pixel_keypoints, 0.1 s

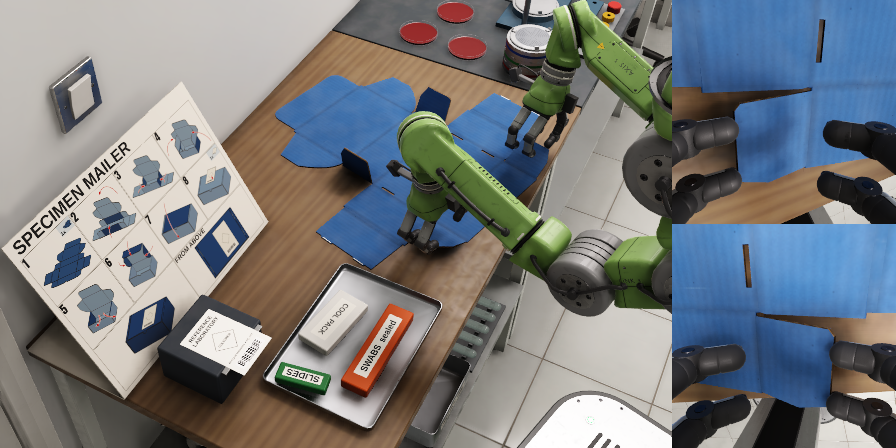R 372 -144 1656, -19 81 56, 65 -33 69, 49, tips 18 -30 131, 18 35 132, -18 35 132, -18 -30 131. L 180 6 1510, 18 51 84, 65 -70 29, 49, tips 18 30 131, 18 -35 132, -18 -35 132, -18 30 130. Base. Camera 1129, 0 -69 -72

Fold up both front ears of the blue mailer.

R709299490682388493696378486t500500500i500492498m500491498r500500500 L599435497616474496597506499t500500500i500508498m500509498r500500500 B500500500
